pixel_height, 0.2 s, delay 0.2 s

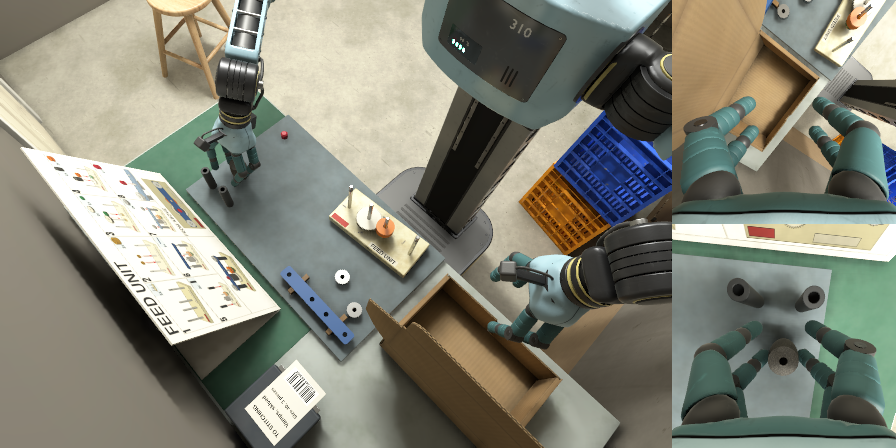R -216 795 471, -22 94 -26, -76 0 65, 43, tips 19 -30 131, 19 30 131, -19 22 132, -19 -24 132. L 252 600 137, -24 97 5, 19 0 98, 58, tips 19 37 131, 19 -37 131, -19 -38 131, -19 38 131. Base. Camera 847, 1 92 40, 100 -1 0

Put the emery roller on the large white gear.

R239163088500488500501t500500500i500500500m500481493r500519493 L507303247500500500501t500500500i500500500m500501500
